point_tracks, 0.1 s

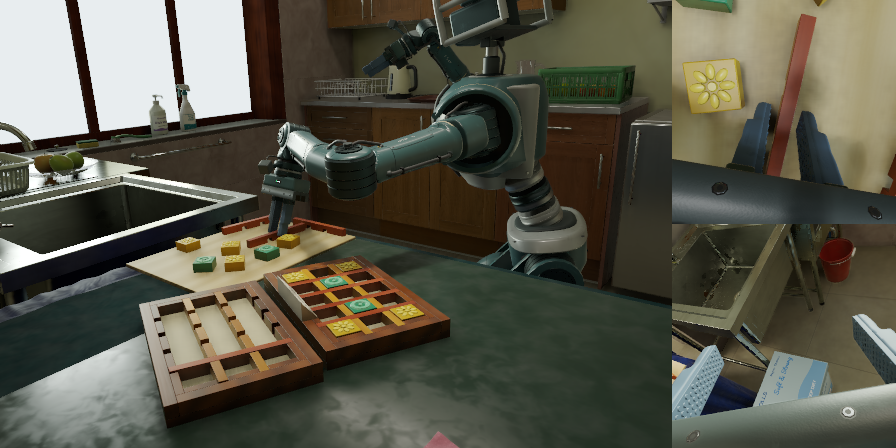R 103 -473 1638, -83 49 26, 18 -19 96, 110. L -131 12 1193, -19 98 7, -70 -19 69, 24. Base. Camera 391, -4 -95 -30
0: (401.9, 48.0, 1.607)
1: (365.7, 68.5, 1.575)
2: (370.8, 72.1, 1.700)
10: (286.7, 176.2, 1.185)
11: (270.8, 226.7, 1.208)
12: (282.9, 230.4, 1.178)
base: (0.000, 0.000, 0.000)

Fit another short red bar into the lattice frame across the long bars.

10: (286.8, 178.3, 1.186)
11: (270.9, 228.7, 1.209)
12: (283.0, 232.5, 1.179)
